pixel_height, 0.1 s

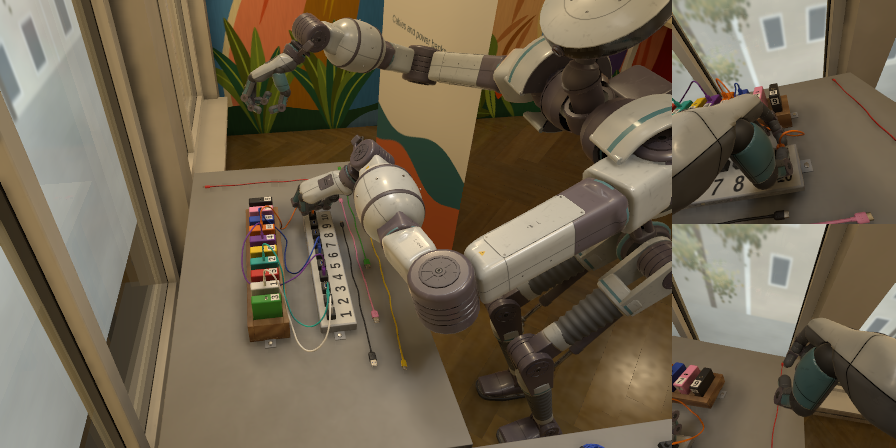R -196 640 1323, -6 93 -36, -100 -6 2, 6, tips 24 39 134, 26 77 136, 8 54 93. L -64 835 1130, -17 93 33, 95 6 31, 0, tips 25 -46 133, 29 -68 136, 9 -56 79. Base. Camera 880, 0 61 79, 100 0 0

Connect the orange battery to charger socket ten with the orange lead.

R264113240t500500500i500500500m500500500 L311209048500500500501t499500500i498499500 B500500500
